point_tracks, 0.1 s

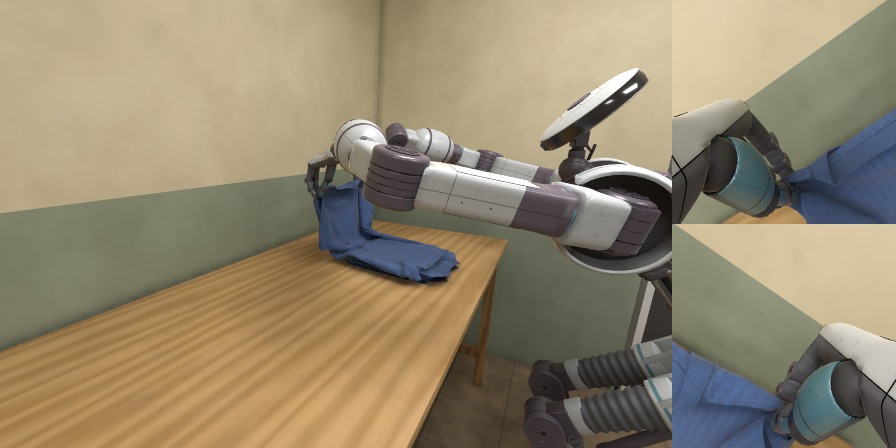R 103 -185 1464, -16 92 35, -82 -32 48, 0, tips 22 47 154, 31 65 155, 5 61 155. L -64 -119 1214, -18 92 34, 81 33 -49, 0, tips 22 -50 154, 30 -70 154, 5 -63 156. Base. Camera 454, 0 -97 -24
0: (363.6, 154.1, 1.422)
1: (360.3, 181.7, 1.459)
2: (356.5, 180.5, 1.469)
3: (0.022, 0.047, 0.154)
4: (0.031, 0.065, 0.155)
5: (0.005, 0.061, 0.155)
10: (322.8, 158.2, 1.173)
11: (319.6, 191.3, 1.209)
12: (315.3, 189.8, 1.219)
13: (0.022, -0.050, 0.154)
14: (0.030, -0.070, 0.154)
15: (0.005, -0.063, 0.156)
base: (0.000, 0.000, 0.000)

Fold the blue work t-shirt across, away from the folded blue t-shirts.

0: (360.5, 157.6, 1.435)
1: (357.5, 185.0, 1.471)
2: (353.7, 183.8, 1.480)
3: (0.023, 0.069, 0.146)
4: (0.029, 0.048, 0.149)
5: (0.006, 0.055, 0.151)
10: (318.9, 162.3, 1.184)
11: (316.2, 195.2, 1.219)
12: (312.0, 193.7, 1.229)
13: (0.022, -0.062, 0.150)
14: (0.029, -0.065, 0.152)
15: (0.006, -0.058, 0.153)
